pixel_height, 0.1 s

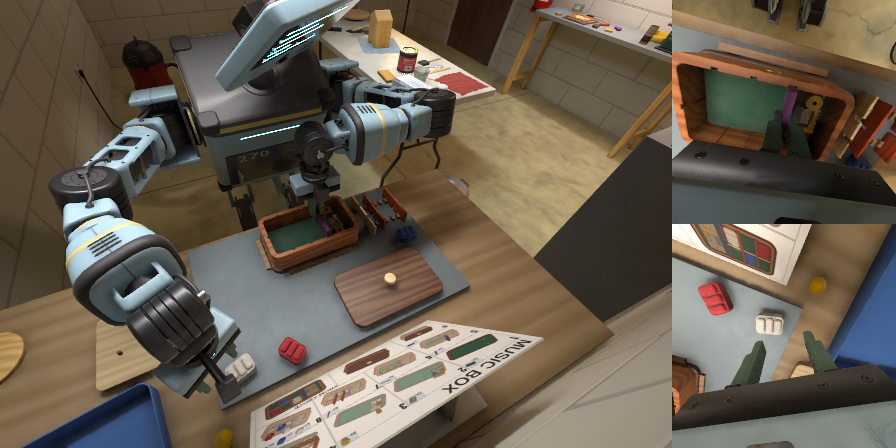R -184 562 149, -1 100 1, -50 1 -87, 54. L -32 582 542, 1 100 0, 90 -1 44, 9. Base. Camera 681, 3 76 65, 100 -3 0

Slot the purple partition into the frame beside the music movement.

R217368119 L315214081500500500491
